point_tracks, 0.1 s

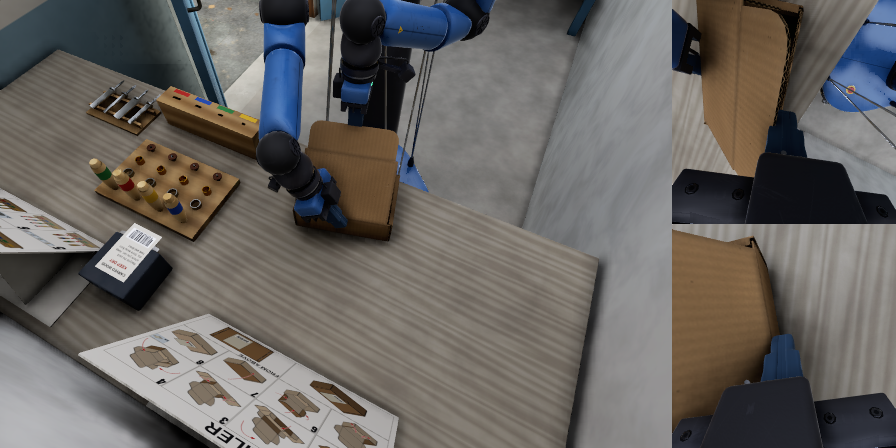R 7 -5 820, 48 53 70, -22 85 -49, 0. L 41 -200 800, -1 61 79, 20 -78 60, 0. Base. Camera 770, -1 -51 -86
0: (308.6, 187.4, 0.736)
1: (339.1, 216.6, 0.825)
2: (337.1, 224.4, 0.815)
10: (357.7, 75.6, 0.705)
11: (355.1, 125.0, 0.806)
12: (353.5, 130.9, 0.794)
base: (0.000, 0.000, 0.000)

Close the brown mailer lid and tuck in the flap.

0: (308.6, 187.5, 0.736)
1: (339.2, 216.1, 0.826)
2: (337.2, 224.2, 0.816)
10: (357.7, 81.1, 0.719)
11: (355.2, 128.9, 0.820)
12: (353.7, 134.9, 0.808)
